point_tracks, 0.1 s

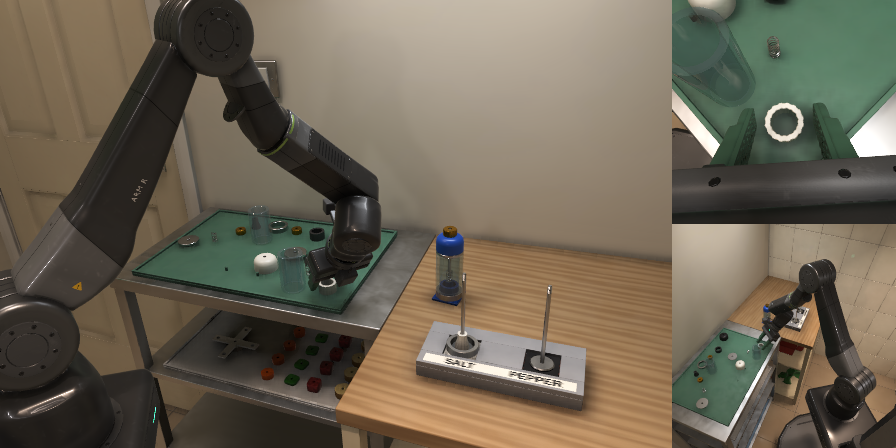R -17 109 1108, -23 46 86, 89 -25 38, 51. Base. Camera 603, -7 -90 -43
0: (340.9, 252.9, 1.005)
1: (309.5, 283.9, 1.094)
2: (342.3, 273.5, 1.121)
base: (0.000, 0.000, 0.000)

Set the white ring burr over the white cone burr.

0: (341.1, 252.9, 1.005)
1: (319.0, 280.9, 1.101)
2: (333.3, 276.4, 1.113)
